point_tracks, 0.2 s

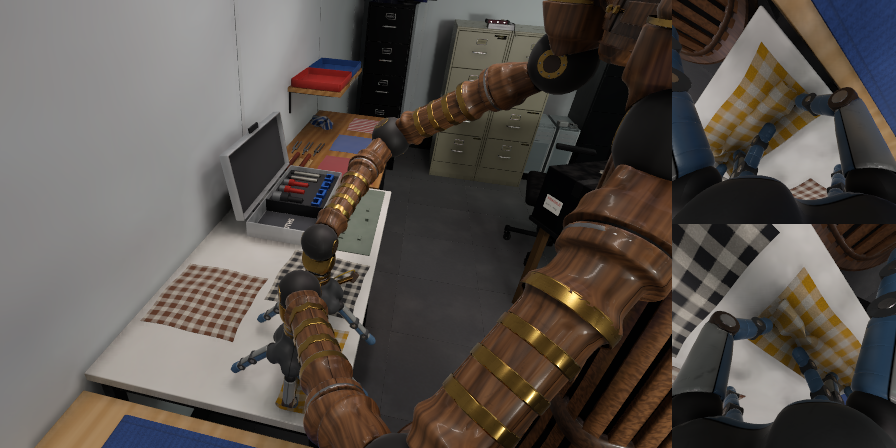R -55 281 1048, -7 85 52, -21 49 -84, 48, tips 0 -36 179, 145 0 158, 0 32 178, -143 0 160. L -85 363 913, -6 84 54, -21 52 -83, 48, tips 0 36 179, 146 0 158, 0 -32 178, -146 0 157. Base. Camera 1640, 6 -85 -53
0: (315.6, 296.8, 0.986)
1: (316.9, 323.0, 1.077)
2: (310.2, 342.1, 1.019)
3: (0.000, -0.036, 0.179)
4: (0.145, 0.000, 0.158)
5: (0.000, 0.032, 0.178)
6: (-0.143, 0.000, 0.160)
10: (297.6, 349.1, 0.848)
11: (292.7, 398.5, 0.884)
12: (301.3, 372.7, 0.941)
13: (0.000, 0.036, 0.179)
14: (0.146, 0.000, 0.158)
15: (0.000, -0.032, 0.178)
16: (-0.146, 0.000, 0.157)
base: (0.000, 0.000, 0.000)

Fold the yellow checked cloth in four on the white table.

0: (315.8, 298.2, 0.981)
1: (317.3, 323.9, 1.073)
2: (310.7, 343.1, 1.017)
3: (0.000, -0.033, 0.178)
4: (0.146, 0.000, 0.157)
5: (0.000, 0.031, 0.178)
6: (-0.145, 0.000, 0.158)
10: (299.4, 346.4, 0.854)
11: (294.3, 395.6, 0.890)
12: (302.6, 371.3, 0.944)
13: (0.000, 0.032, 0.177)
14: (0.145, 0.000, 0.159)
15: (0.000, -0.030, 0.177)
16: (-0.145, 0.000, 0.158)
